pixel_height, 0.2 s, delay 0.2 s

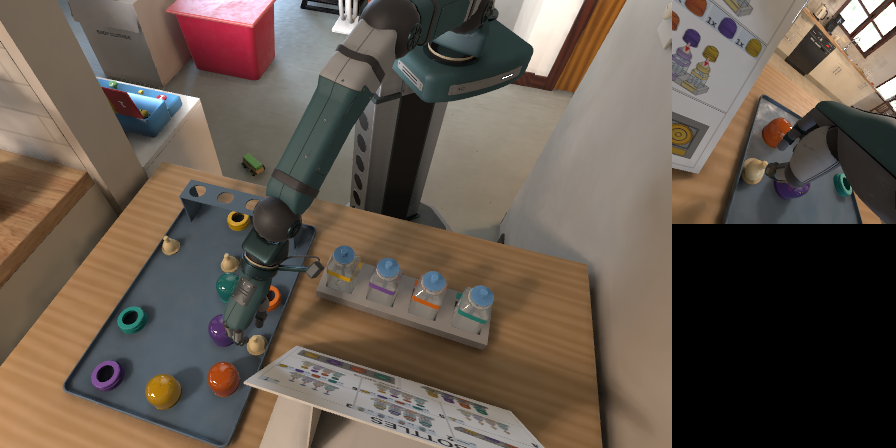R -145 727 296, -2 100 -2, -59 -3 -81, 12, tips 15 28 125, 15 66 125, 7 44 74. Base. Camera 812, 1 80 60, 100 -2 0

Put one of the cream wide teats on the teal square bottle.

R252332067500500500501t501500500i500500500m500500500 B500500500
